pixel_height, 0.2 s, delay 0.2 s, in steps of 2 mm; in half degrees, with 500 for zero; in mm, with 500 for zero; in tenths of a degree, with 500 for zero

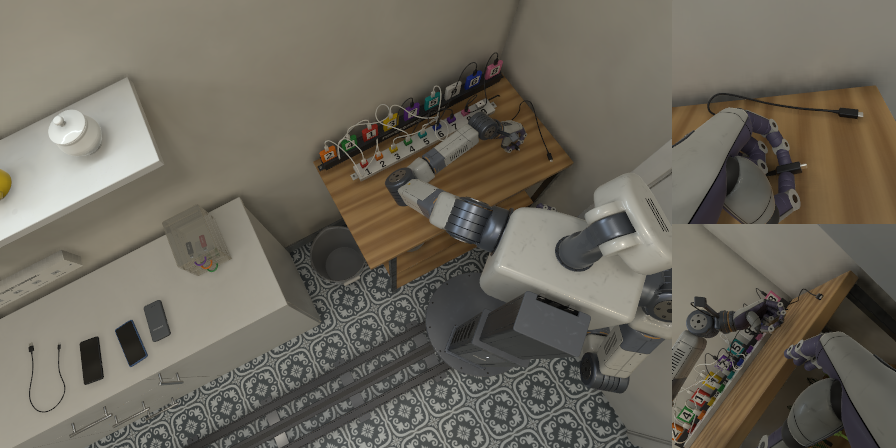R 481 1415 453, -92 -2 39, 39 -1 92, 96, tips 15 -12 123, 21 106 124, 4 106 125, -13 107 122, -28 104 102. L 449 1418 737, 31 90 -30, -70 0 -71, 0, tips 18 -34 107, 22 -52 109, 7 -45 62, -10 -42 56, -22 -42 51. Base. Camera 2256, -13 94 32, 99 13 0

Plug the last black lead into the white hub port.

R536221421r500500500 L509155419500536499500t500494497i499507496m500501501r500500501l500500500 B500500500
